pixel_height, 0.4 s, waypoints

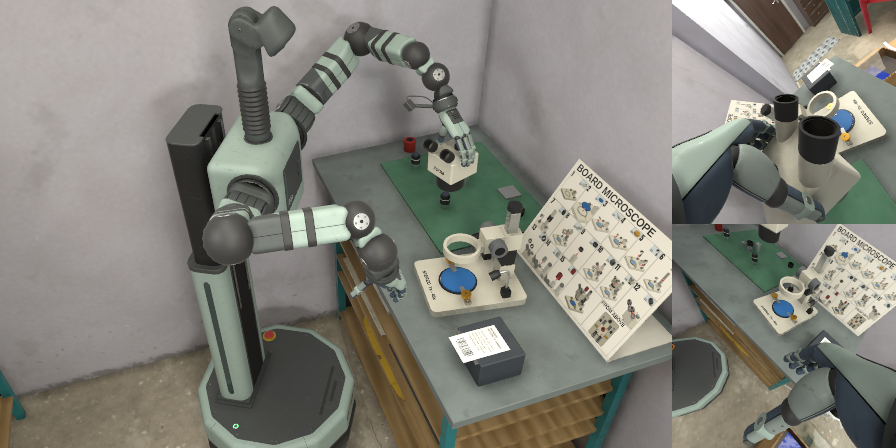R 42 955 923, -46 88 15, 82 36 44, 81, tips 13 -10 103, 18 89 104, 3 90 105, -11 90 102. L 265 923 1375, 0 100 -3, -53 3 85, 81, tips 13 11 103, 18 -91 102, 3 -90 106, -11 -89 103. Base. Camera 1209, -2 64 77, 100 4 0

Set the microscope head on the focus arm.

R372292253t500500500i500500500m500500500r500500500 L459188287499538503493t495482502i500513503m501520501r500511502 B500500500
